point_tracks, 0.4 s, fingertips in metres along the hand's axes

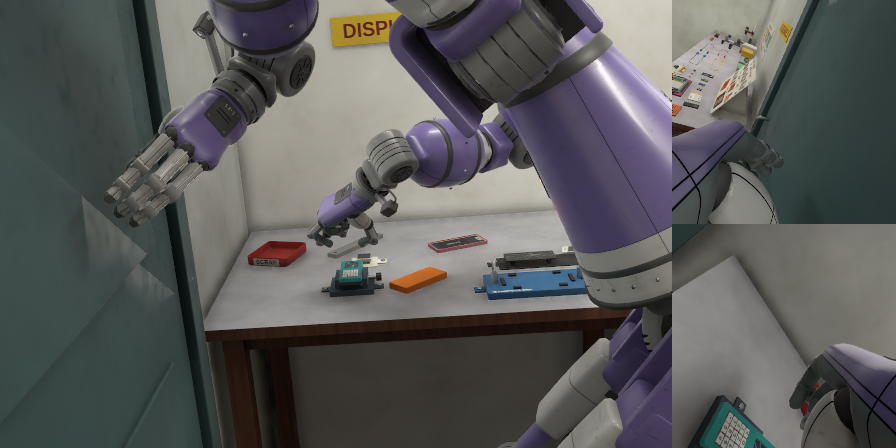R 19 41 1467, 17 69 70, -98 3 21, 29, tips 16 17 107, 16 77 108, 6 44 74, -10 40 66. L -220 -46 867, -78 61 15, -9 -34 94, 96, tips 15 12 123, 21 -106 124, 4 -106 125, -13 -107 122. Base. Camera 545, -9 -95 -29
0: (334.4, 198.2, 1.383)
1: (359.1, 245.7, 1.462)
2: (332.5, 246.3, 1.472)
3 thumb: (0.016, 0.017, 0.107)
4 index: (0.016, 0.077, 0.108)
5 middle: (0.006, 0.044, 0.074)
6 ring: (-0.010, 0.040, 0.066)
10: (212.8, 108.8, 0.849)
11: (134.5, 164.9, 0.921)
12: (117.9, 197.0, 0.812)
13 thumb: (0.015, 0.012, 0.123)
14 index: (0.021, -0.106, 0.124)
15 middle: (0.004, -0.106, 0.125)
16 ring: (-0.013, -0.107, 0.122)
base: (0.000, 0.000, 0.000)

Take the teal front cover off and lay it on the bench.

0: (342.2, 218.5, 1.381)
1: (362.8, 263.4, 1.466)
2: (335.7, 265.2, 1.470)
4 index: (0.016, 0.077, 0.107)
6 ring: (-0.010, 0.040, 0.065)
